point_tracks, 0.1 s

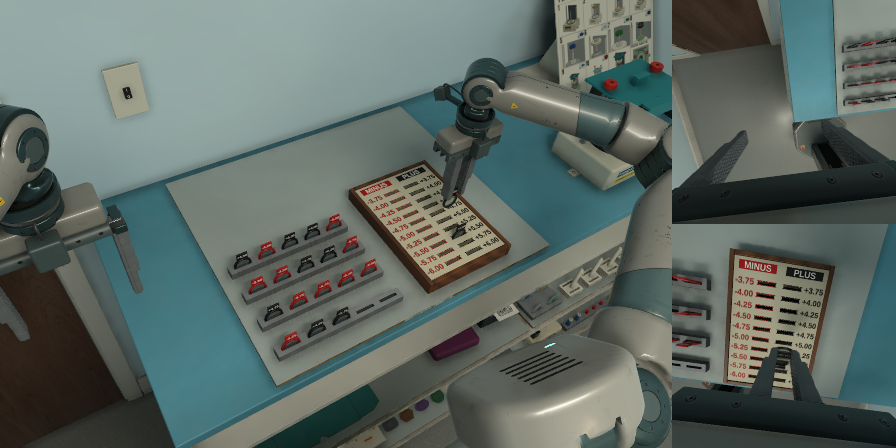R 245 -71 1143, -5 67 74, 85 -36 38, 23. L -321 100 684, -5 67 74, 85 -36 38, 128. Base. Camera 917, 5 -67 -74
0: (465.2, 144.7, 1.054)
1: (444.3, 192.5, 1.135)
2: (460.0, 185.7, 1.151)
10: (46.2, 240.8, 0.595)
11: (137.2, 279.2, 0.712)
12: (15.3, 328.4, 0.655)
base: (0.000, 0.000, 0.000)

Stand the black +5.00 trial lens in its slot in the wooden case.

0: (464.2, 147.1, 1.057)
1: (447.6, 192.8, 1.143)
2: (455.0, 189.6, 1.150)
10: (46.4, 240.8, 0.595)
11: (137.4, 279.1, 0.712)
12: (15.5, 328.3, 0.655)
